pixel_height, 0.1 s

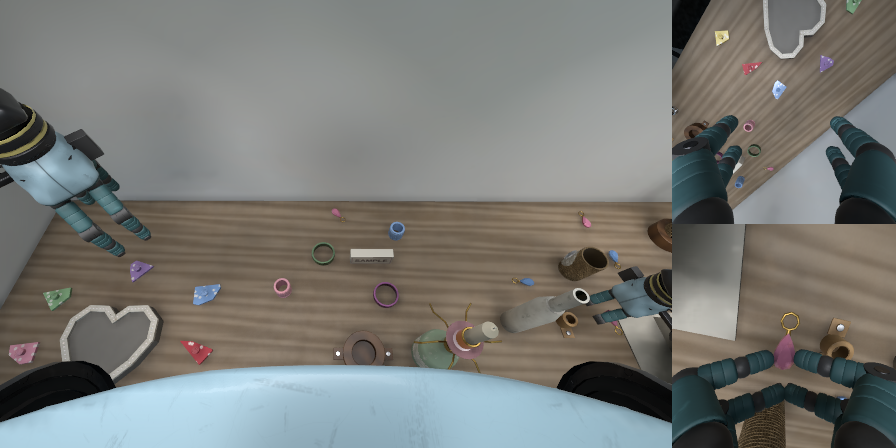R 581 642 152, -2 100 1, -97 -2 -23, 15, tips 18 -16 108, 19 16 108, -19 7 108, -19 -6 108. L -321 351 217, 0 100 -1, -67 0 74, 96, tips 18 56 131, 19 -56 131, -19 -56 131, -19 56 131. Base. Head 0 60. Camera 682, 0 87 50, 100 0 0

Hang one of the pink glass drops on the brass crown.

R603302079493500507485t500502499i500497499m500497498r500502498 L112213331500500500500i500499500m500500500r500501500 B500500500 E500500
